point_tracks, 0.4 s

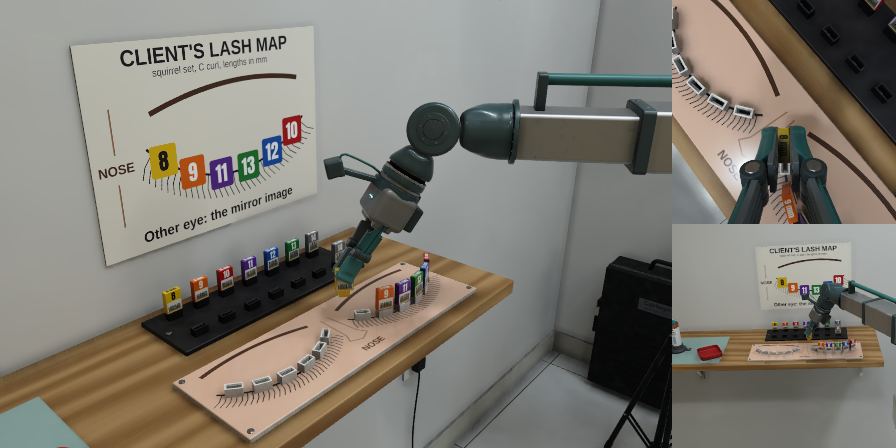R 15 64 859, -51 83 23, -18 -37 91, 8. Camera 461, -1 -93 -37
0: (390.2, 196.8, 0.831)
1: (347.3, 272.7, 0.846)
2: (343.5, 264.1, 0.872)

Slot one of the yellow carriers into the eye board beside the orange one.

0: (408.5, 206.6, 0.839)
1: (365.3, 280.3, 0.859)
2: (362.2, 274.0, 0.877)
